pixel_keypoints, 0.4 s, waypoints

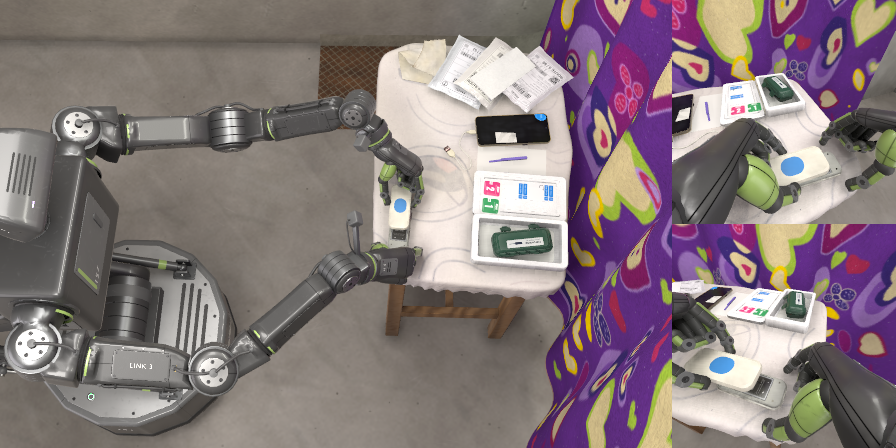R 130 51 1695, 10 -19 98, 99 10 -8, 45, tips 15 6 124, 15 87 125, 6 44 74, -10 41 66, -21 39 60. L 138 -49 1703, -4 85 52, -99 -10 8, 25, tips 15 -20 124, 15 -74 125, 6 -45 62, -10 -43 56, -22 -42 50. Camera 1610, -3 -38 -92

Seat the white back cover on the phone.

R559554500546532500574537500t500500500i500500500m500500500r500500500l500500500 L566421501555493503569495504t501485497i502514497m500500500r500500500l501501501
